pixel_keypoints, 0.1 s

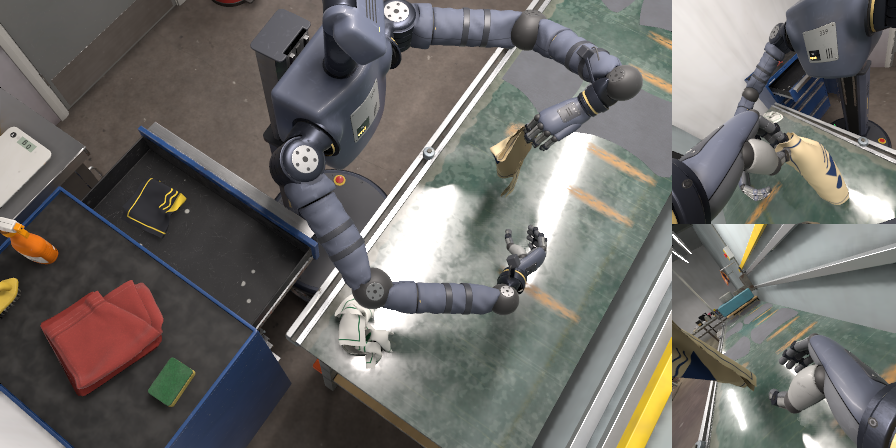R 474 21 1516, -10 -68 73, 99 -12 3, 42, tips 15 18 124, 21 75 126, 4 75 126, -13 75 122, -28 77 109. L 465 -215 1389, -19 29 94, 89 -36 28, 0, tips 15 -47 121, 21 -58 126, 4 -56 124, -12 -51 122, -27 -53 109. Base. Camera 1581, -2 -38 -92

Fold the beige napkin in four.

R691555519669504516690502515t500503499i500498500m500499500r500499500l500499500 L722327500t502489495i499513495m500504498r500500500l500500500 B500500500
